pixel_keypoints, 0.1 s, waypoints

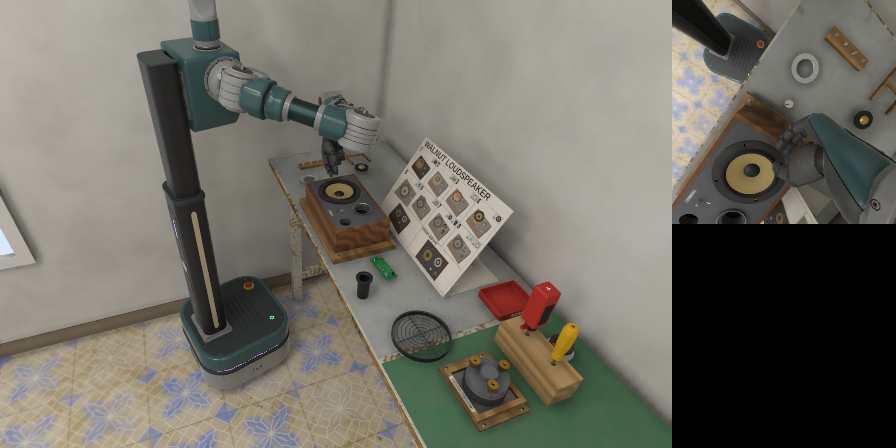R -5 -179 1466, 25 95 -19, -23 25 94, 17, tips 15 32 124, 24 65 126, 6 62 124, -10 41 64, -22 40 58. Base. Camera 898, 3 -79 -62

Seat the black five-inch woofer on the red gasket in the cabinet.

R489363498498410501496415495t500500500i500498499m500500501r500500501l500500500 B499500499
